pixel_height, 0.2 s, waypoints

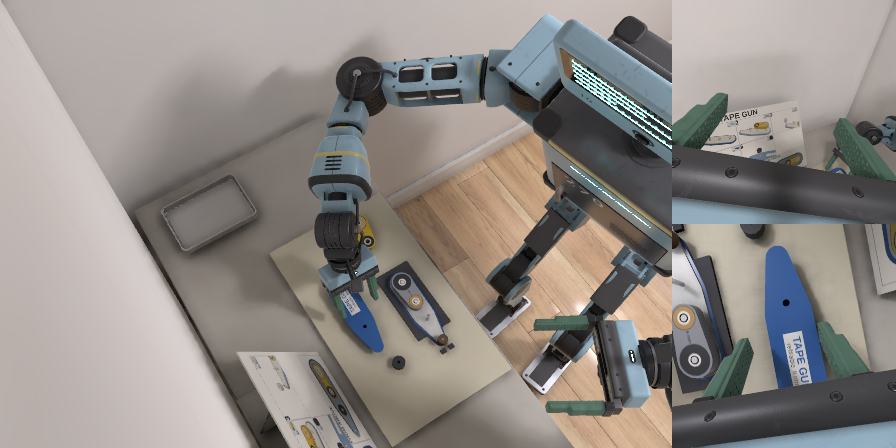R 25 1380 531, 20 91 -36, -86 -1 -52, 68. L 283 964 277, -100 7 1, 2 11 99, 110. Base. Camera 1444, -1 89 46, 100 2 0

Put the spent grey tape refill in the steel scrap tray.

R375287088498500499500 L548363480 B500500500
